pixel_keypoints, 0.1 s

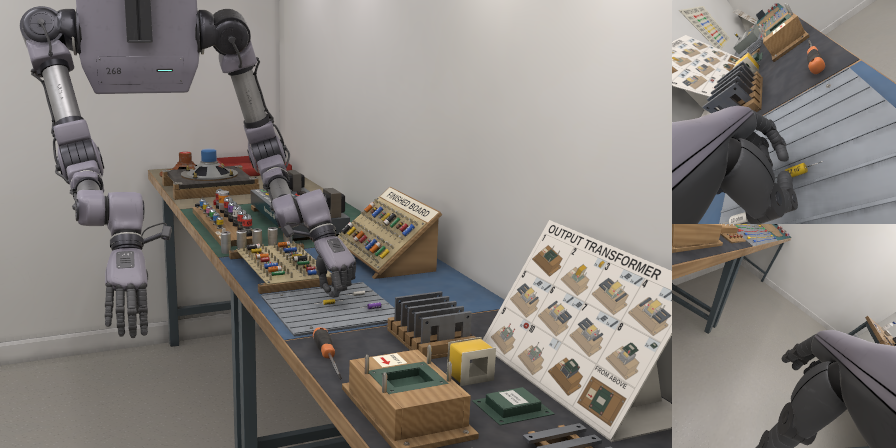R -392 187 1615, -2 96 26, 24 26 -94, 96, tips 15 -12 123, 26 105 124, 5 106 125, -16 106 122, -40 102 103. L -11 171 1957, -1 96 27, -56 -23 79, 4, tips 16 -33 108, 22 -60 109, 5 -43 74, -11 -40 66, -27 -38 59. Base. Camera 1516, 1 -96 -27

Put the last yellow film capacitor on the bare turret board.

R300553500 L494541500490609501497615499t500502500i500500501m500500501r500500501l500501500 B500500500
